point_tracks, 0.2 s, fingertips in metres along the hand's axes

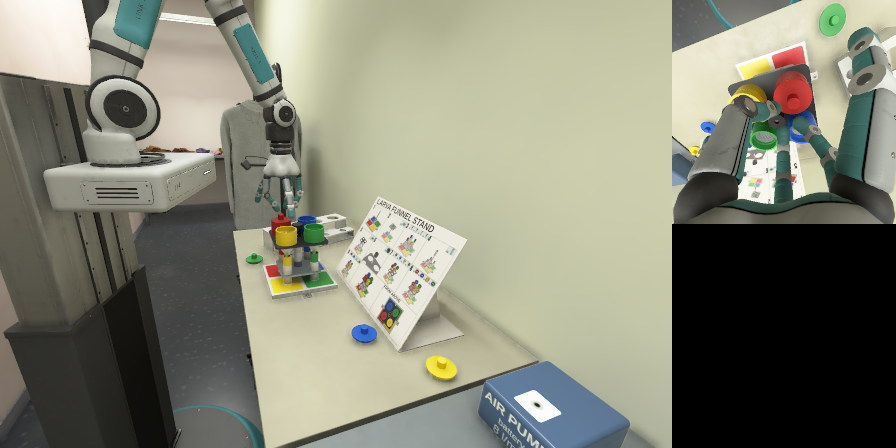R -154 -53 899, -2 95 32, 77 -19 61, 23, tips 0 -19 147, 97 -31 140, 12 15 147, -12 16 147, -97 -32 141. Base. Camera 473, 2 -95 -32
0: (280.4, 163.2, 0.860)
1: (275.5, 206.0, 0.886)
2: (288.4, 203.7, 0.912)
3 thumb: (0.000, -0.019, 0.147)
4 index: (0.097, -0.031, 0.140)
5 middle: (0.012, 0.015, 0.147)
6 ring: (-0.012, 0.016, 0.147)
7 little: (-0.097, -0.032, 0.141)
base: (0.000, 0.000, 0.000)

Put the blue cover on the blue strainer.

0: (288.0, 163.2, 0.826)
1: (280.9, 208.1, 0.849)
2: (297.4, 205.0, 0.881)
3 thumb: (0.000, -0.025, 0.147)
4 index: (0.110, -0.036, 0.132)
5 middle: (0.015, 0.020, 0.147)
6 ring: (-0.015, 0.020, 0.147)
7 little: (-0.110, -0.035, 0.132)
